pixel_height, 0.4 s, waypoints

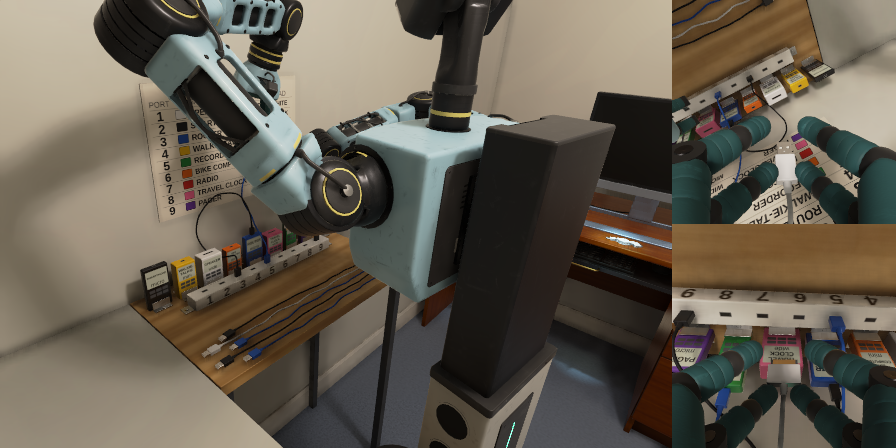R -87 438 960, -30 92 24, -62 0 -79, 27, tips 19 -22 131, 19 22 131, -19 12 132, -19 -13 132. L -173 184 800, -33 94 5, -87 -28 -42, 17, tips 18 17 131, 19 -17 131, -19 -12 130, -19 16 131. Base. Camera 579, 2 42 91, 100 -5 0

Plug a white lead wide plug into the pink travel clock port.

R279217129500502500501i500500500m500484493r500516493 L241144370526473493501t500501500i500500500m499510496r497490496 B500500500
